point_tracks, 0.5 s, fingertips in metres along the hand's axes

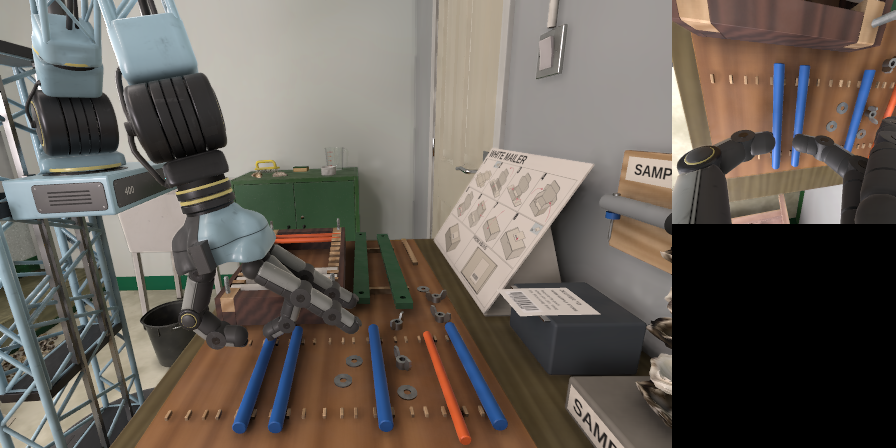R -101 146 445, 25 94 25, 97 -23 -9, 20, tips 0 -23 158, 30 123 159, 0 21 160, -30 125 157. Camera 322, -5 -96 -27
0: (225.6, 251.2, 0.414)
1: (241.4, 340.3, 0.447)
2: (271.2, 334.1, 0.443)
3 thumb: (0.000, -0.023, 0.158)
4 index: (0.030, 0.123, 0.159)
5 middle: (0.000, 0.021, 0.160)
6 ring: (-0.030, 0.125, 0.157)

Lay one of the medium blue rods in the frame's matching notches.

0: (229.5, 277.6, 0.424)
1: (244.6, 363.0, 0.456)
2: (274.0, 357.1, 0.452)
4 index: (0.030, 0.125, 0.156)
5 middle: (0.000, 0.021, 0.161)
6 ring: (-0.030, 0.124, 0.157)
